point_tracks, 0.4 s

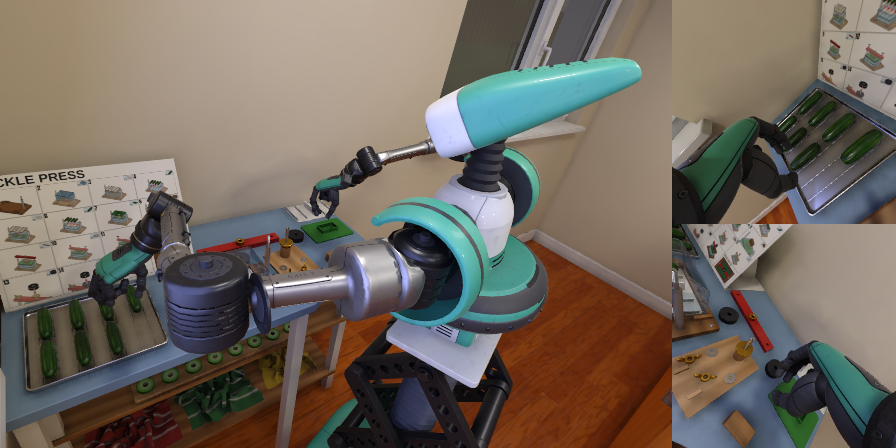R -39 -34 1132, -15 84 52, -89 -34 30, 18, tips 15 30 125, 24 63 125, 6 63 126, -10 40 66, -21 39 60. L -436 147 775, -12 85 51, 88 -14 45, 35, tips 15 -22 124, 24 -71 126, 7 -71 126, -10 -40 66, -21 -39 60. Base. Camera 718, 15 -84 -52
0: (327.6, 175.6, 1.070)
1: (327.7, 213.8, 1.127)
2: (316.6, 209.6, 1.138)
3: (0.015, 0.030, 0.125)
4: (0.024, 0.063, 0.125)
5: (0.006, 0.063, 0.126)
6: (-0.010, 0.040, 0.066)
7: (-0.021, 0.039, 0.060)
10: (112.7, 246.5, 0.714)
11: (137.9, 291.2, 0.787)
12: (107.8, 297.3, 0.763)
13: (0.015, -0.022, 0.124)
14: (0.024, -0.071, 0.126)
15: (0.007, -0.071, 0.126)
16: (-0.010, -0.040, 0.066)
17: (-0.021, -0.039, 0.060)
base: (0.000, 0.000, 0.000)

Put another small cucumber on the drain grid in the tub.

5: (0.006, 0.064, 0.125)
10: (107.9, 266.7, 0.724)
11: (131.7, 307.4, 0.801)
12: (102.3, 316.4, 0.770)
16: (-0.010, -0.040, 0.065)
